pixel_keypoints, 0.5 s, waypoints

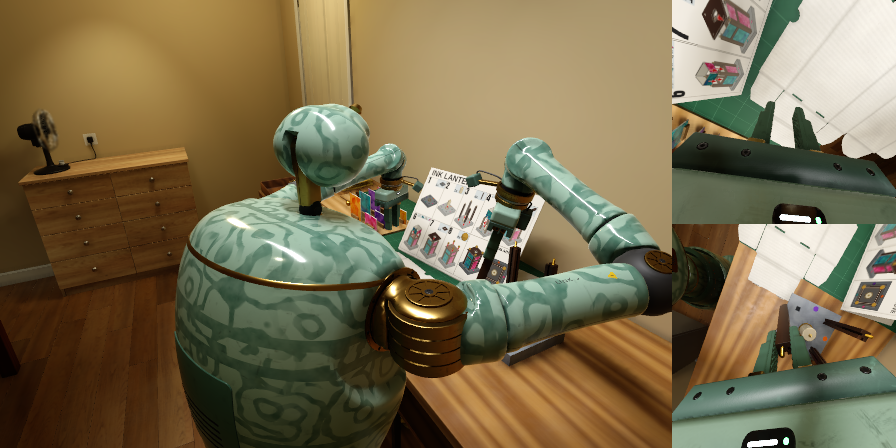R 329 57 894, -13 83 54, 46 -43 78, 17. L 176 0 1316, 6 92 39, -69 33 -65, 26. Base. Camera 660, -6 -92 -39

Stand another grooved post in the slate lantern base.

R686478493680562481674554469 L554444500550502500559495500 B500500500
